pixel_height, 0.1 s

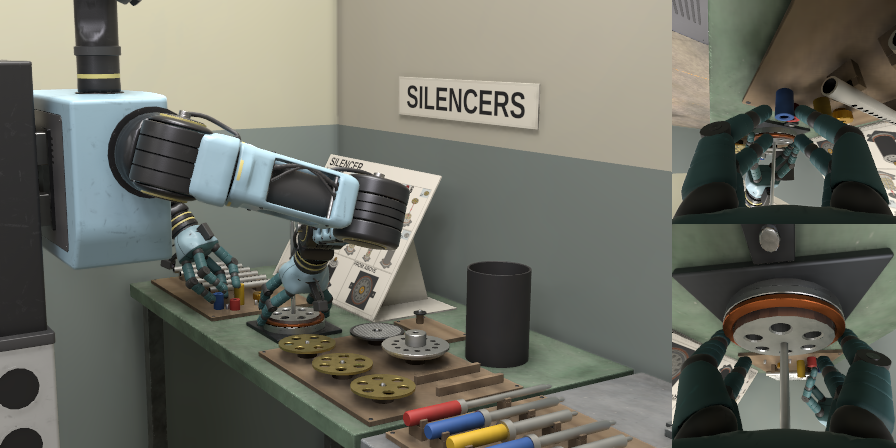R -83 472 1692, -27 77 58, -91 0 -43, 109, tips 19 -62 132, 19 63 131, -19 47 135, -19 -47 135. L -218 462 1788, 55 77 -32, 50 1 87, 23, tips 19 19 131, 19 -20 131, -19 -20 131, -19 20 131. Base. Camera 502, 0 18 98, 100 0 0

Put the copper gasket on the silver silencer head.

R290307029500500500503t500498500i500502500m500504500r500496500 L222289039500500500494t500496500i500504500m500504500r500496500 B500500500
